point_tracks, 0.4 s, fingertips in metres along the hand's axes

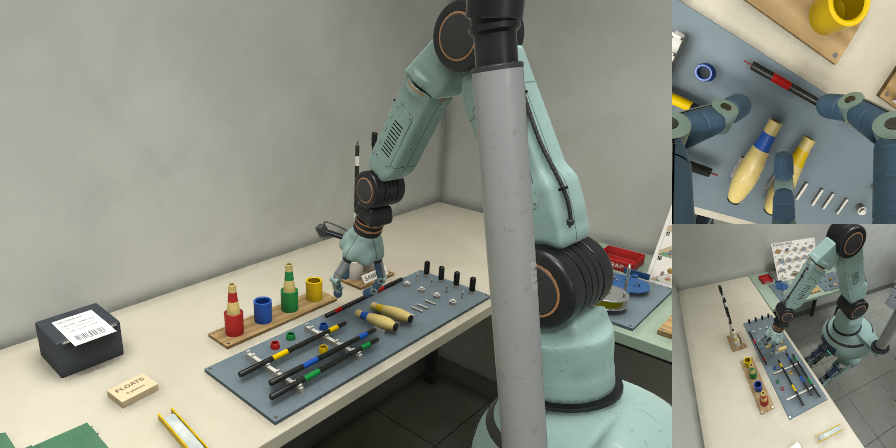R 32 133 1222, -21 81 55, 69 -28 67, 58, tips 0 -37 147, 32 19 147, -32 18 147. Base. Camera 603, 1 -94 -33
0: (362.6, 240.6, 1.156)
1: (337.3, 291.0, 1.196)
2: (361.4, 278.1, 1.248)
3 thumb: (0.000, -0.037, 0.147)
4 index: (0.032, 0.019, 0.147)
5 middle: (-0.032, 0.018, 0.147)
base: (0.000, 0.000, 0.000)

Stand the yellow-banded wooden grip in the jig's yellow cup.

0: (379.9, 234.4, 1.214)
1: (369.3, 291.5, 1.222)
2: (392.4, 280.5, 1.275)
3 thumb: (0.000, -0.038, 0.147)
